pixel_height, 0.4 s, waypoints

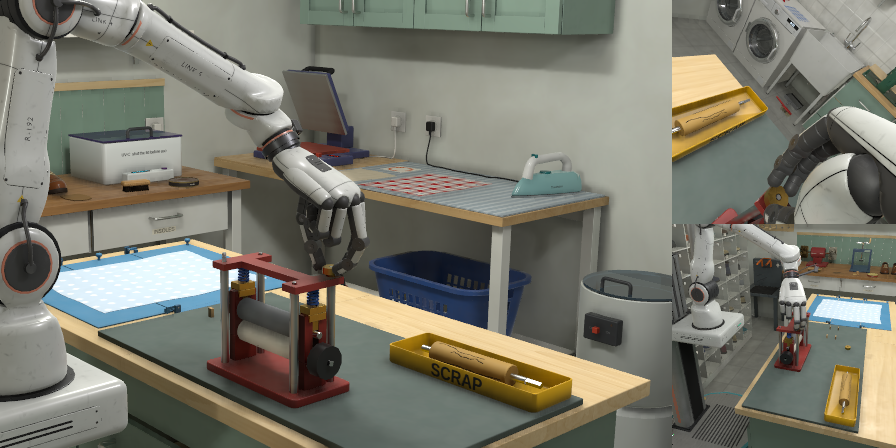R -4 422 1664, 0 100 2, 89 1 -45, 18, tips 21 47 176, 34 86 178, 9 88 177, -14 60 79, -31 60 72. Base. Camera 660, 0 21 98, 100 -1 0

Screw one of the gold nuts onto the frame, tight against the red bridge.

R329260238498541501485t504536485i497481493m499483493r500500500l501500500
